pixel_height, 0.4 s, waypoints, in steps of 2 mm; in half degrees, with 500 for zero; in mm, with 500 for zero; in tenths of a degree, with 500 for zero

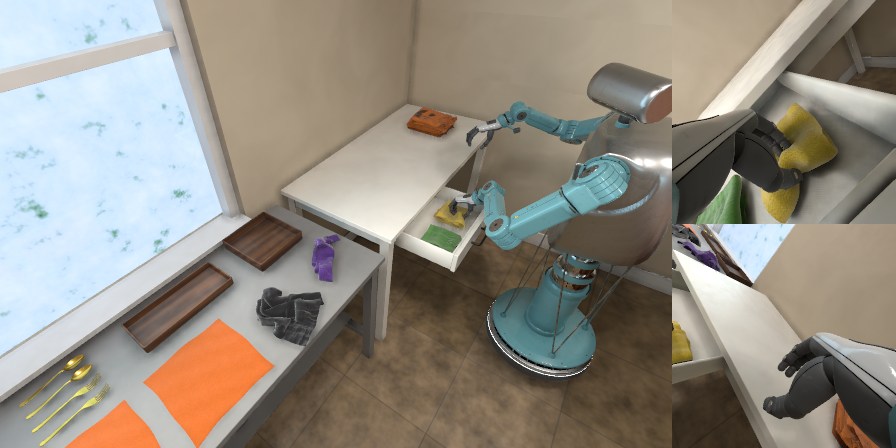R 631 817 1502, -24 97 5, -95 -25 19, 44, tips 15 18 125, 21 76 125, 4 77 125. L 527 1032 1251, -5 100 4, 72 6 -69, 32, tips 15 -24 124, 21 -70 125, 4 -70 125. Base. Camera 1759, -3 65 76, 100 4 0

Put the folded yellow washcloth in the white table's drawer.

R475144471500500500501t500500500i500500500m500500500 L459208379499499498507t500505500i500496500m500496500 B500500500
